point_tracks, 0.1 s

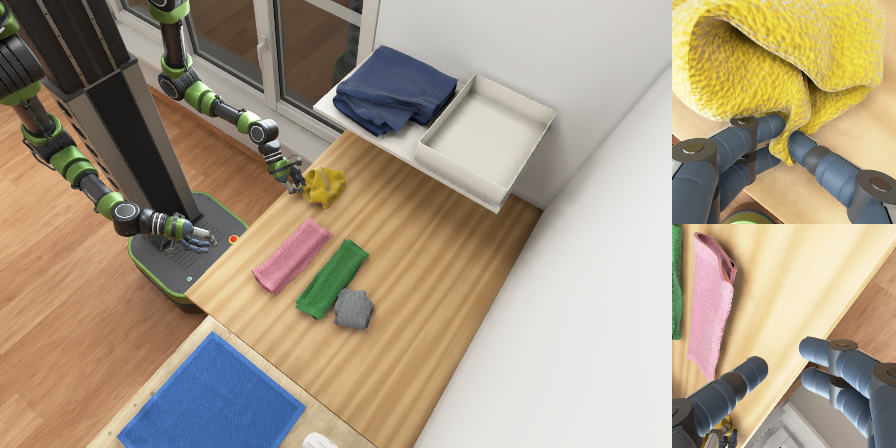R -384 64 1287, 60 44 67, -80 30 52, 21, tips 0 -20 145, 12 19 147, -12 19 146. L -127 -128 1494, 49 48 73, -6 85 -52, 0, tips 0 9 146, 12 -8 147, -12 -8 147. Base. Camera 1241, 5 -52 -85
0: (173.8, 227.1, 1.206)
1: (212.2, 242.2, 1.276)
2: (203.4, 246.0, 1.298)
3: (0.000, -0.020, 0.145)
4: (0.012, 0.019, 0.147)
5: (-0.012, 0.019, 0.146)
10: (278.7, 166.7, 1.407)
11: (298.4, 188.8, 1.489)
12: (299.0, 184.2, 1.499)
13: (0.000, 0.009, 0.146)
14: (0.012, -0.008, 0.147)
15: (-0.012, -0.008, 0.147)
base: (0.000, 0.000, 0.000)

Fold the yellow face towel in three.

0: (172.6, 227.5, 1.204)
1: (212.6, 241.2, 1.271)
2: (202.7, 245.4, 1.298)
3: (0.000, -0.024, 0.145)
4: (0.012, 0.023, 0.147)
5: (-0.012, 0.023, 0.146)
10: (278.7, 164.9, 1.398)
11: (298.5, 187.3, 1.481)
12: (299.1, 182.6, 1.491)
13: (0.000, -0.007, 0.138)
14: (0.012, 0.005, 0.141)
15: (-0.012, 0.005, 0.141)
